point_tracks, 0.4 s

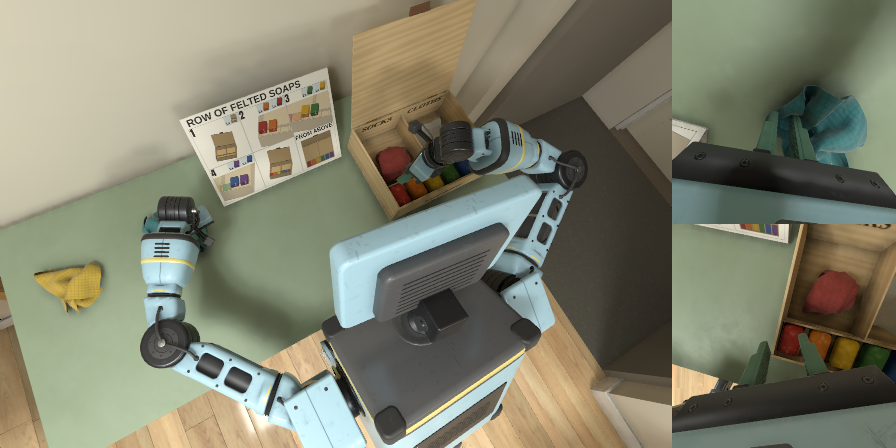R 195 -139 949, -33 20 92, 57 -73 37, 40. L -411 27 1035, -11 29 95, -81 52 -26, 18. Base. Camera 1868, 10 -30 -95
0: (431.4, 156.0, 0.838)
1: (400.1, 180.1, 0.937)
2: (411.0, 165.2, 0.960)
10: (186.8, 220.1, 0.921)
11: (192.8, 235.3, 1.031)
12: (204.3, 228.7, 1.040)
base: (0.000, 0.000, 0.000)

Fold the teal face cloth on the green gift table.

0: (431.1, 155.9, 0.838)
1: (399.9, 180.0, 0.937)
2: (410.8, 165.1, 0.960)
10: (186.1, 220.8, 0.923)
11: (193.2, 235.5, 1.032)
12: (203.0, 229.9, 1.041)
